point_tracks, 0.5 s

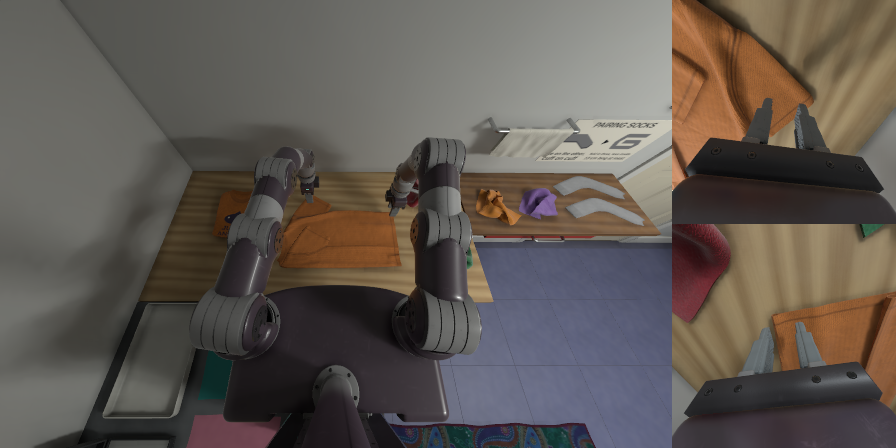R 239 -61 951, 0 50 87, 0 87 -50, 33. L -113 -120 984, 0 50 87, -1 -87 50, 33. Base. Head 0 60. Camera 1649, 1 -50 -87
0: (398.4, 191.3, 0.847)
1: (390.6, 203.6, 0.964)
2: (392.1, 214.0, 0.938)
10: (306.0, 177.1, 0.880)
11: (309.4, 190.8, 0.997)
12: (308.9, 200.6, 0.970)
base: (0.000, 0.000, 0.000)
head: (0.000, 1.049)

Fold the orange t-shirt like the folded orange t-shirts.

0: (394.6, 195.3, 0.885)
1: (387.6, 206.6, 1.003)
2: (389.0, 216.9, 0.976)
10: (307.1, 181.7, 0.915)
11: (310.3, 194.3, 1.032)
12: (309.8, 203.9, 1.006)
